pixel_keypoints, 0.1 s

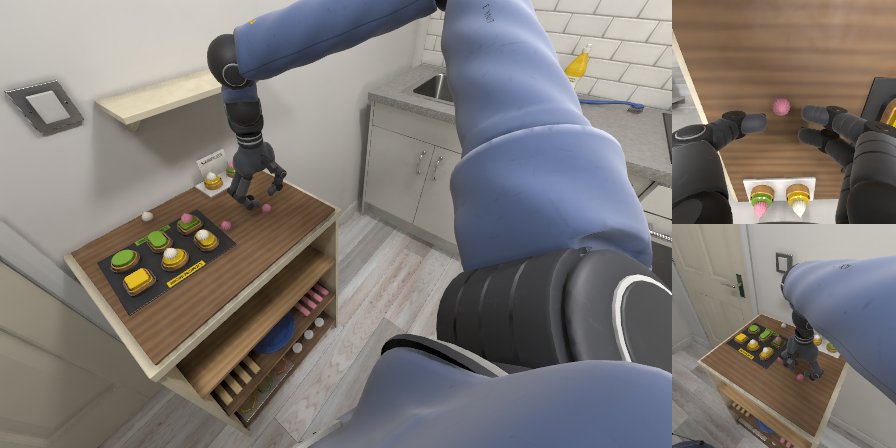R -212 -74 779, -4 69 73, -69 51 -51, 38, tips 0 -31 159, 15 30 160, -15 29 160. Base. Camera 563, 0 -70 -71

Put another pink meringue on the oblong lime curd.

R419411513434457508421469514t500500500i500500500m500500500 B500500500
